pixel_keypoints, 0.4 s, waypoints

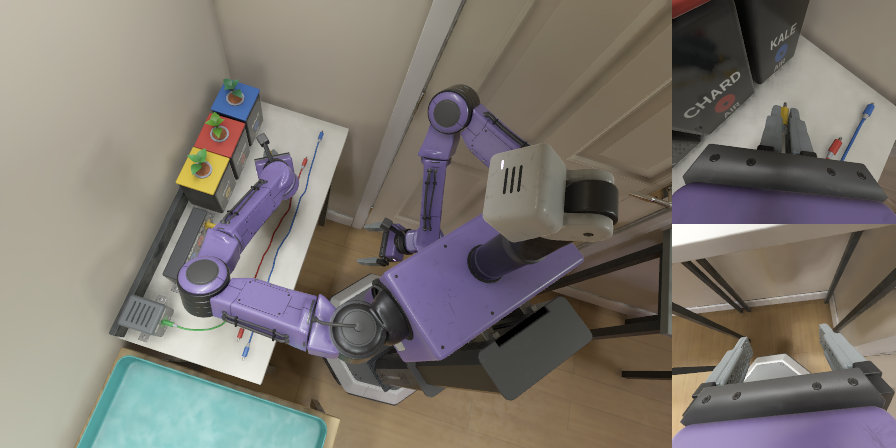R 89 60 1207, -72 9 69, 22 -91 34, 94. L -187 -194 1185, -24 -43 87, 96 -22 16, 12. Base. Camera 1967, 8 -33 -94

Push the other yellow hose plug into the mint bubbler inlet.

R563526500 L445430457427415453422421452 B500500500
